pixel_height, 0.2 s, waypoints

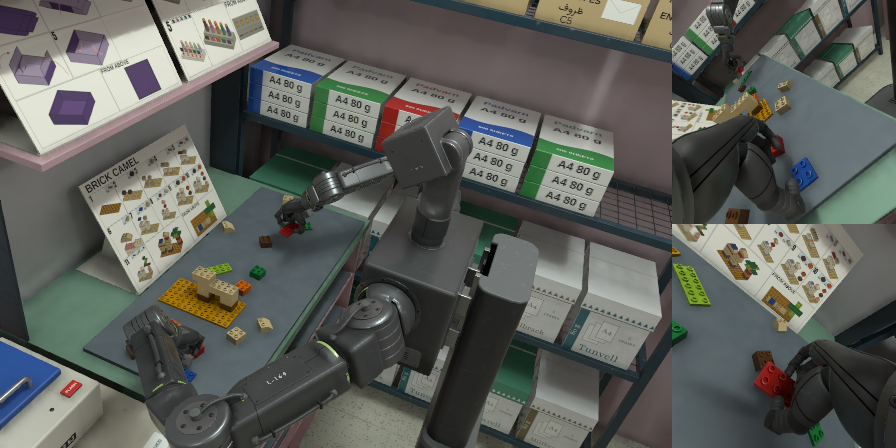R 4 946 1351, 1 100 1, -85 0 53, 16, tips 14 19 90, 15 59 91, 5 37 56, -8 35 50, -18 34 45. L -177 968 855, 0 100 0, -39 0 -92, 26, tips 13 -13 91, 13 -66 91, 5 -36 62, -9 -34 55, -17 -33 50. Base. Camera 1024, 8 56 83, 99 -14 0

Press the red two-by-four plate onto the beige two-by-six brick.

R282233085499476500485t500504499i500497499m500500500r500500500l500500500 L186363056500500500501t500500500i500500500m500500499r500501500l500500500 B500500500
